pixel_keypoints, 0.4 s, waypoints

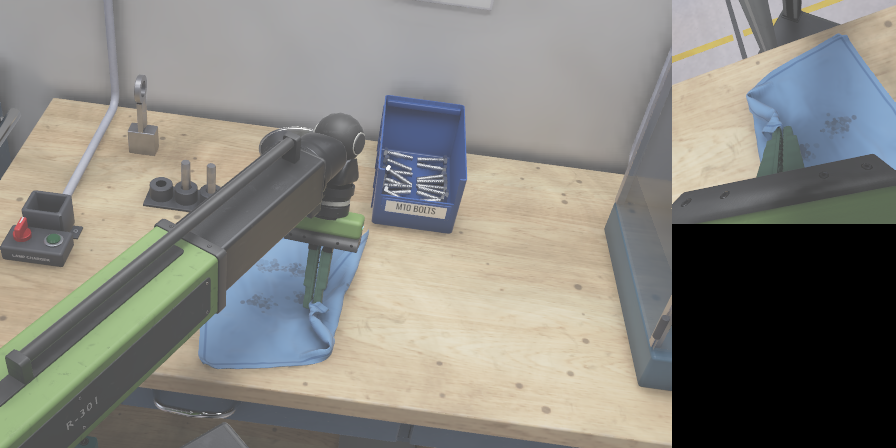R -35 116 1334, -16 94 31, -98 -19 9, 3. Camera 987, 10 -76 -65

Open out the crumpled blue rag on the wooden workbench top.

R488501499488614499464607500
